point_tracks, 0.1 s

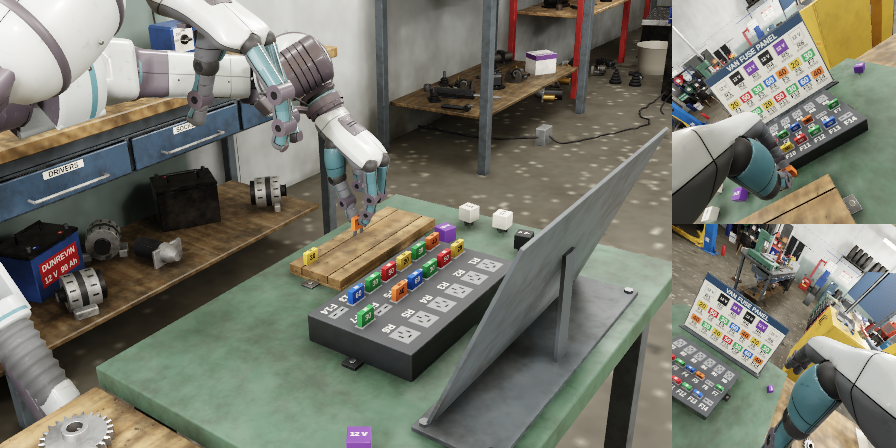R -111 -119 881, 5 91 42, 81 21 -55, 119, tips 21 -14 152, 30 130 154, 6 130 155. L 36 -18 1236, 5 91 41, -81 -21 55, 0, tips 21 -48 153, 24 -71 154, 9 -55 80. Base. Camera 620, -5 -91 -42
0: (228.7, 13.9, 0.831)
1: (197.0, 111.9, 0.919)
2: (285.8, 128.6, 0.843)
3: (0.021, -0.014, 0.152)
4: (0.030, 0.130, 0.154)
5: (0.006, 0.130, 0.155)
10: (354.3, 141.7, 1.187)
11: (352.2, 210.9, 1.242)
12: (362.3, 213.4, 1.231)
13: (0.021, -0.048, 0.153)
14: (0.024, -0.071, 0.154)
15: (0.009, -0.055, 0.080)
base: (0.000, 0.000, 0.000)

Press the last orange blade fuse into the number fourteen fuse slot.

0: (229.5, 14.5, 0.831)
1: (197.7, 112.4, 0.919)
2: (286.6, 129.3, 0.843)
10: (350.7, 149.0, 1.157)
11: (348.6, 219.7, 1.212)
12: (359.1, 222.2, 1.201)
13: (0.023, -0.063, 0.147)
14: (0.027, -0.057, 0.149)
15: (0.009, -0.055, 0.079)
